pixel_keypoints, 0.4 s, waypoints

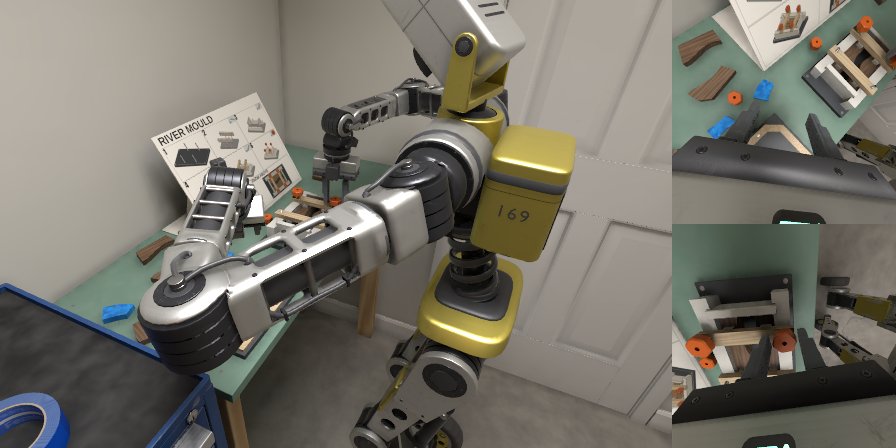R -2 -65 1064, -3 83 55, 96 17 -21, 38. L -203 13 837, -13 35 93, 98 -9 17, 65. Base. Camera 614, 2 -83 -55

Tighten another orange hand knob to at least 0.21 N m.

R500399499488462492509461507 L396475501 B500500500
